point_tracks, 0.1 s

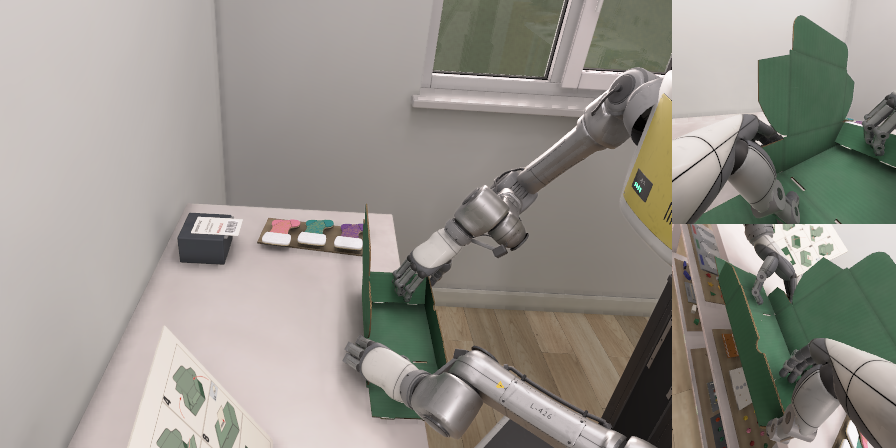R 188 144 1202, -17 67 72, -85 27 -45, 62, tips 12 11 134, 25 90 136, 6 90 135, -12 89 131. L 84 262 1048, -3 20 98, 88 48 -7, 61, tips 13 -14 129, 25 -92 135, 6 -92 135, -11 -92 131. Base. Camera 1598, 6 -85 -53
0: (434.8, 253.8, 1.116)
1: (432.6, 281.5, 1.221)
2: (404.0, 293.5, 1.184)
3: (0.012, 0.011, 0.134)
4: (0.025, 0.090, 0.136)
5: (0.006, 0.090, 0.135)
6: (-0.012, 0.089, 0.131)
10: (385.5, 359.9, 0.930)
11: (396.5, 367.4, 1.044)
12: (359.9, 346.8, 1.051)
13: (0.013, -0.014, 0.129)
14: (0.025, -0.092, 0.135)
15: (0.006, -0.092, 0.135)
16: (-0.011, -0.092, 0.131)
base: (0.000, 0.000, 0.000)

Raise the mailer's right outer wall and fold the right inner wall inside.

0: (431.1, 252.4, 1.128)
1: (433.2, 281.2, 1.229)
2: (408.4, 295.5, 1.194)
3: (0.012, 0.016, 0.134)
4: (0.025, 0.087, 0.136)
5: (0.006, 0.088, 0.135)
6: (-0.012, 0.084, 0.131)
10: (386.1, 365.3, 0.938)
11: (398.8, 374.2, 1.053)
12: (357.3, 349.6, 1.059)
13: (0.011, 0.001, 0.131)
14: (0.025, -0.088, 0.135)
15: (0.007, -0.092, 0.136)
